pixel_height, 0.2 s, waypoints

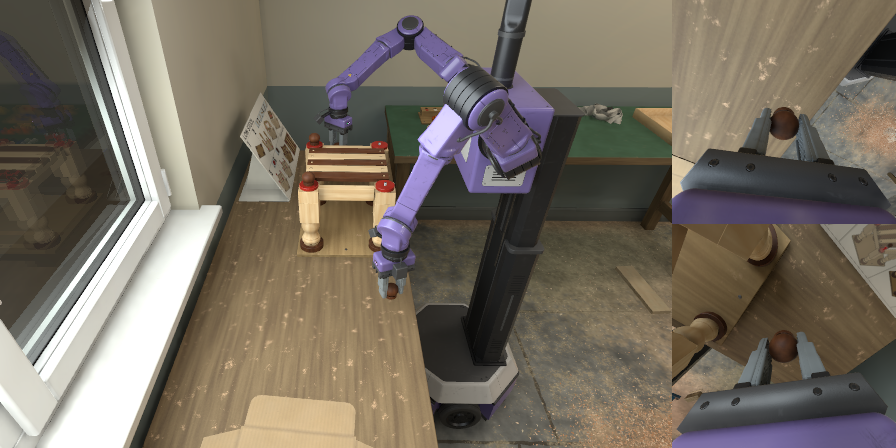R 6 728 1466, 0 100 0, -75 0 66, 37. L 142 810 806, 1 100 0, 95 -1 32, 36. Base. Camera 897, 0 60 80, 100 0 0

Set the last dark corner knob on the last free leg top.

R342143189500464500486 L390288087500500500486 B500500500
